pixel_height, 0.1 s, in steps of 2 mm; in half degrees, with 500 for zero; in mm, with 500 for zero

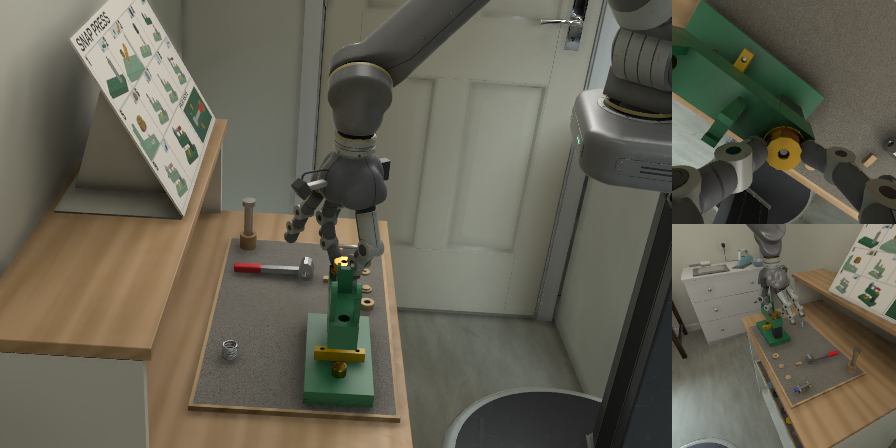R 59 626 1098, 0 100 0, -57 0 82, 25, tips 0 -25 176, 30 104 173, 0 23 178, -30 95 176. Camera 1546, 3 46 89, 100 -7 0

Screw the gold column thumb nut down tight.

R344257461500498500485t500505499i500500501m500492498r500502500
